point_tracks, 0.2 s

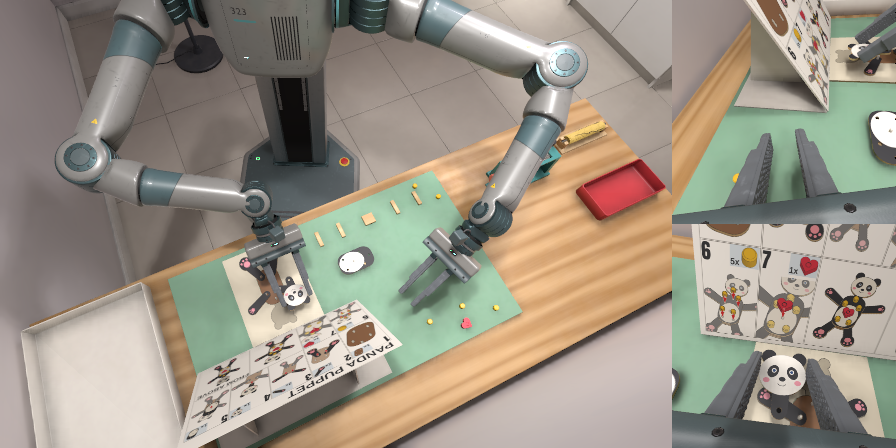R -98 172 942, 30 88 37, -91 38 -17, 56. L 178 170 930, -60 71 36, -66 -70 29, 30. Base. Camera 1005, 1 -39 -92
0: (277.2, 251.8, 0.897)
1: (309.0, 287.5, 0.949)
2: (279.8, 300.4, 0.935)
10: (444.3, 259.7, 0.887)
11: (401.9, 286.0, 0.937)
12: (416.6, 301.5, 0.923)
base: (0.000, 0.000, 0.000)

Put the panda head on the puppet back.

0: (264.6, 266.7, 0.898)
1: (295.2, 302.5, 0.948)
2: (269.8, 313.8, 0.937)
10: (466.6, 259.6, 0.901)
11: (427.5, 291.3, 0.945)
12: (444.5, 304.3, 0.933)
